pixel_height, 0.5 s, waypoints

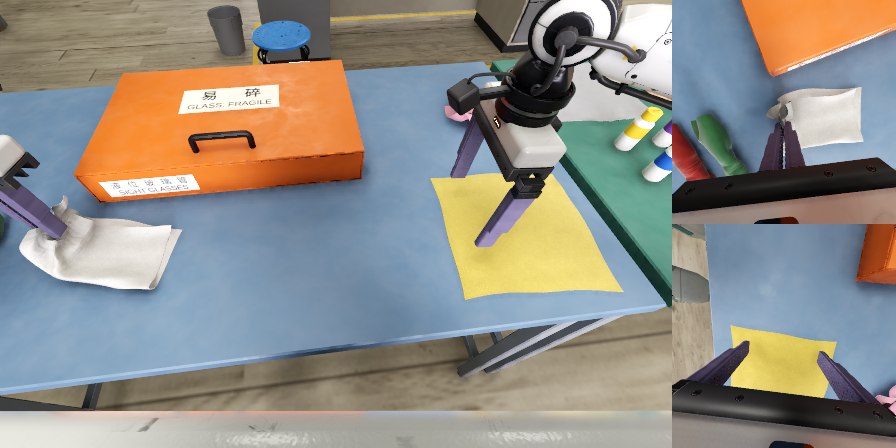R 213 383 309, 0 100 0, -5 0 100, 126. L -445 403 276, 0 100 -1, 100 0 -8, 5. Base. Head 0 55. Camera 460, 0 82 57, 100 0 0

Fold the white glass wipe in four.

R471201078500499500500 L054224067501500505495 B500500500
